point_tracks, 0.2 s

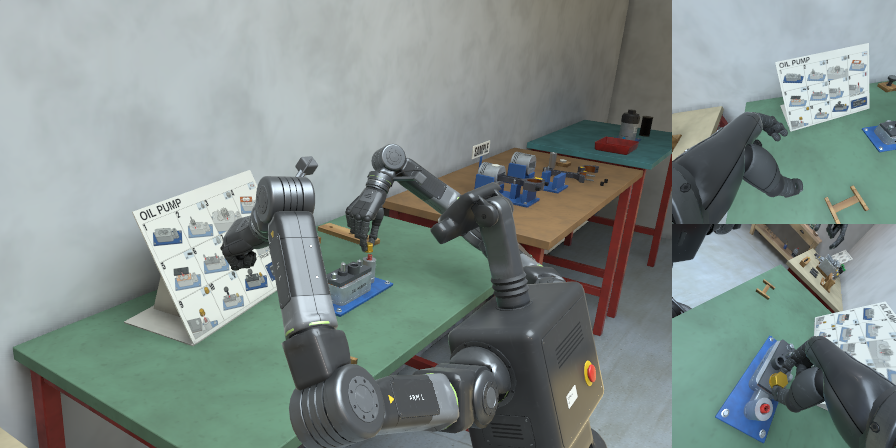R 77 51 1657, -5 95 32, -55 24 -80, 9, tips 15 29 124, 16 60 125, 7 45 63, -10 42 56, -22 41 51. L -126 67 1166, 18 68 71, 90 18 -40, 70, tips 15 -4 125, 24 -89 126, 6 -89 126, -10 -40 66, -22 -39 60. Base. Camera 714, 5 -94 -33
0: (369.5, 197.2, 1.618)
1: (369.1, 242.4, 1.668)
2: (363.2, 245.4, 1.645)
3: (0.015, 0.029, 0.124)
4: (0.016, 0.060, 0.125)
5: (0.007, 0.045, 0.063)
6: (-0.010, 0.042, 0.056)
7: (-0.022, 0.041, 0.051)
10: (242.8, 214.3, 1.081)
11: (284.7, 267.3, 1.148)
12: (240.3, 256.6, 1.184)
13: (0.015, -0.004, 0.125)
14: (0.024, -0.089, 0.126)
15: (0.006, -0.089, 0.126)
16: (-0.010, -0.040, 0.066)
17: (-0.022, -0.039, 0.060)
base: (0.000, 0.000, 0.000)

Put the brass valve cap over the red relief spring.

0: (371.8, 197.8, 1.647)
1: (370.4, 242.5, 1.694)
2: (367.2, 244.9, 1.677)
3: (0.017, 0.047, 0.119)
4: (0.019, 0.043, 0.119)
5: (0.007, 0.044, 0.064)
6: (-0.010, 0.042, 0.057)
7: (-0.021, 0.041, 0.052)
10: (242.9, 214.2, 1.080)
11: (284.8, 267.3, 1.148)
12: (240.3, 256.6, 1.184)
16: (-0.010, -0.041, 0.066)
17: (-0.021, -0.039, 0.059)
